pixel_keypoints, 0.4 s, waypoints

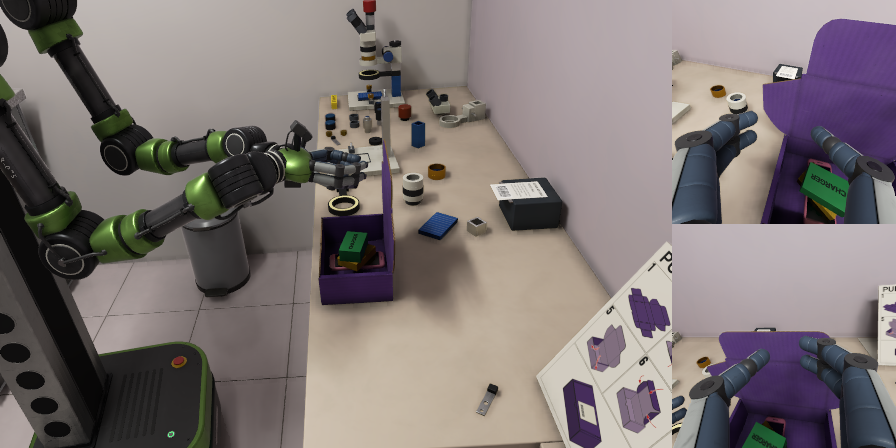R 36 -112 1010, 98 -1 21, 18 52 -83, 32, tips 0 -24 145, 12 25 147, -12 25 147. L 24 -106 1185, 94 16 30, 18 51 -84, 59, tips 0 39 145, 12 -37 147, -12 -37 147. Base. Camera 1482, -8 -84 -53

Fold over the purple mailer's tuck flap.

R484386505543374494549384509t500512496i500489497m500489497 L478414471535441466526416473t500499500i500500500m500500500 B500500500
